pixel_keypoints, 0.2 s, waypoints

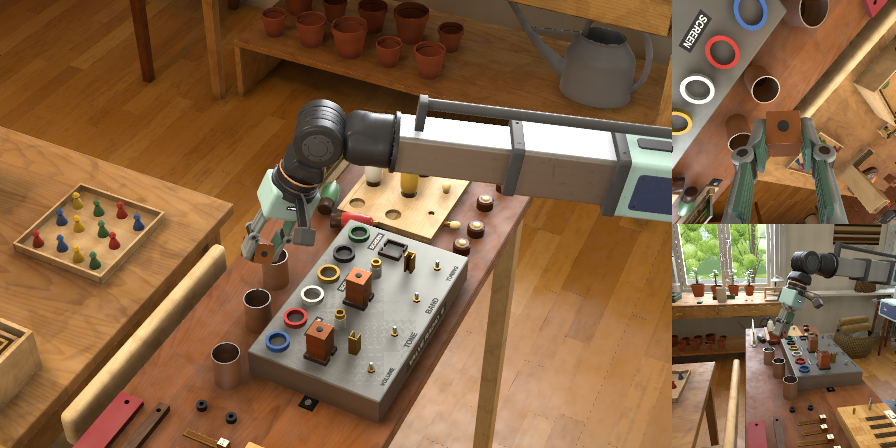R -110 36 1566, -39 69 61, -88 -9 -46, 29. Base. Camera 1204, -1 -76 -65

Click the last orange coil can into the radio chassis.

R484426529460528508447523519
